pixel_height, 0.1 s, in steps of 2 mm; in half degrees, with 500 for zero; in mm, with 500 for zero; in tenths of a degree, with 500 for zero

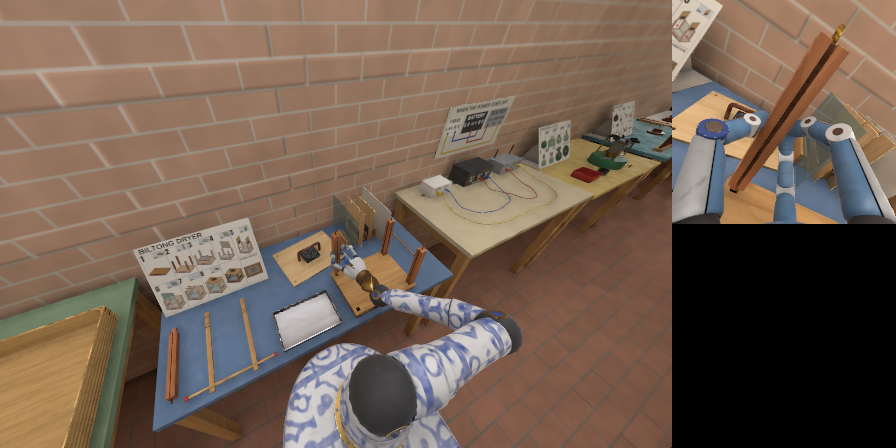R 12 702 612, -55 5 83, 83 0 55, 16, tips 0 -28 146, 8 7 141, -7 7 141. Base. Camera 1617, 0 67 74, 100 0 0

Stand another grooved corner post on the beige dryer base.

R338251456501500500485t500534480i502482495m498480495 B500500500
